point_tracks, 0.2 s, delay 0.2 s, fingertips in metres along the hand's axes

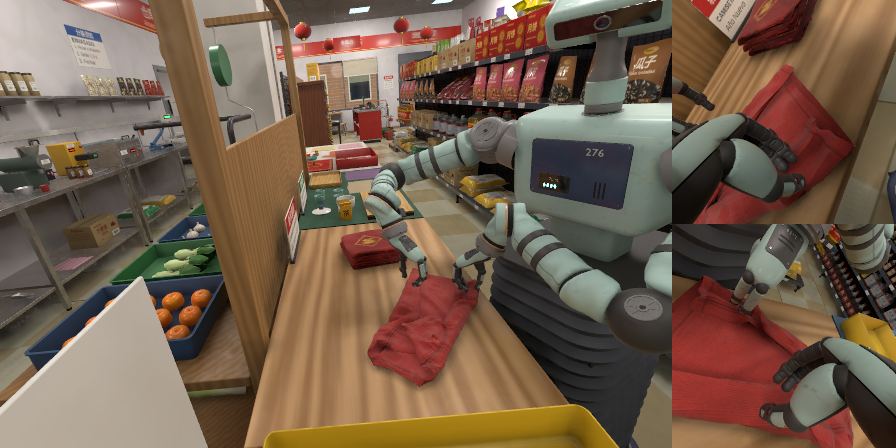R 188 134 797, 2 89 46, 64 35 -68, 24, tips 13 21 104, 18 57 105, 4 58 105. L 343 157 806, 25 92 31, 89 -8 -46, 12, tips 13 -27 104, 18 -52 105, 4 -52 105. Base. Camera 1333, -10 -92 -37
0: (414.6, 234.9, 0.742)
1: (402.9, 272.5, 0.813)
2: (417.0, 280.6, 0.782)
3 thumb: (0.013, 0.021, 0.104)
4 index: (0.018, 0.057, 0.105)
5 middle: (0.004, 0.058, 0.105)
10: (464.5, 242.2, 0.769)
11: (477.1, 284.8, 0.799)
12: (463.3, 284.8, 0.813)
13 thumb: (0.013, -0.027, 0.104)
14 index: (0.018, -0.052, 0.105)
15 middle: (0.004, -0.052, 0.105)
base: (0.000, 0.000, 0.000)

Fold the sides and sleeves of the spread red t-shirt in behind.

0: (420.8, 230.4, 0.790)
1: (407.5, 265.6, 0.862)
2: (421.5, 273.0, 0.834)
4 index: (0.018, 0.058, 0.105)
10: (464.3, 245.6, 0.772)
11: (477.0, 287.9, 0.802)
12: (463.0, 287.8, 0.817)
15 middle: (0.003, -0.051, 0.105)
